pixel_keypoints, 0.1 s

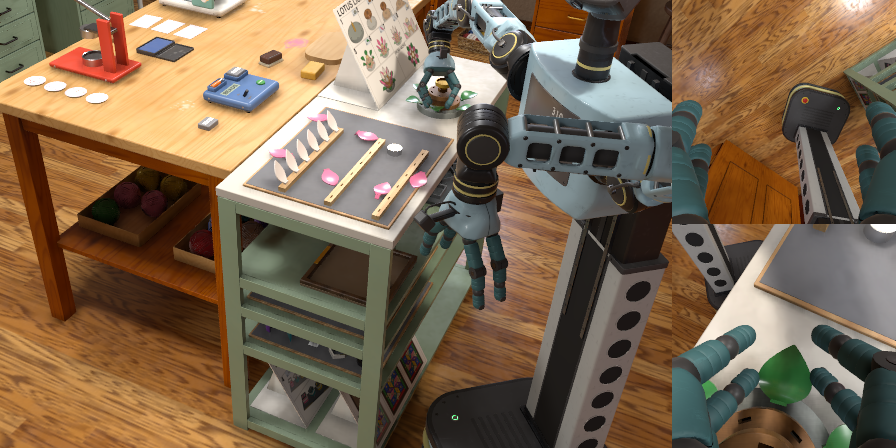R 278 -330 2160, -3 99 -11, -100 -3 -3, 38, tips 19 -27 131, 19 27 131, -19 28 131, -19 -27 130. L 182 66 1157, -3 81 59, -48 -53 70, 112, tips 19 66 131, 19 -66 131, -19 -66 131, -19 66 131. Base. Camera 1918, 3 -81 -59

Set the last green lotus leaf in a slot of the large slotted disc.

R601255501612320501588318501t500500499i500501500m500496500r500505500 L634464500 B500500500
